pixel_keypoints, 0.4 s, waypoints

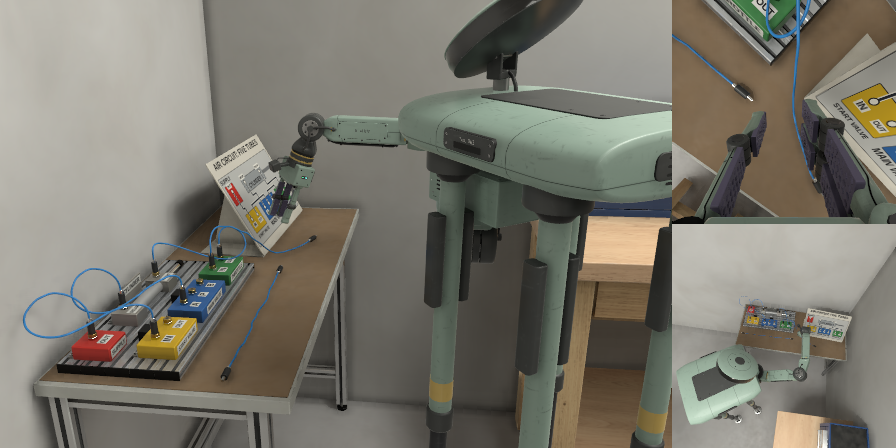R -145 -29 1650, -34 90 28, -54 -43 72, 36. Base. Camera 1462, -2 -94 -33

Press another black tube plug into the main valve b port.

R459411542468473557455465552
